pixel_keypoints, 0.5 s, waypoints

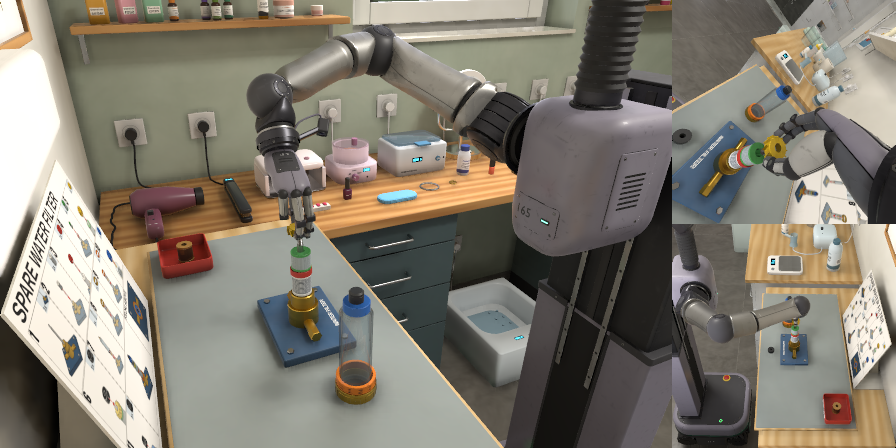R -57 4 729, 1 90 44, 31 42 -85, 27, tips 13 18 104, 21 58 105, 6 59 105, -8 36 47. Base. Camera 533, -1 -89 -45

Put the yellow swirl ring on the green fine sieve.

R459405510460509501465523518t503520495i499491498m500491497r500500500 B500500500
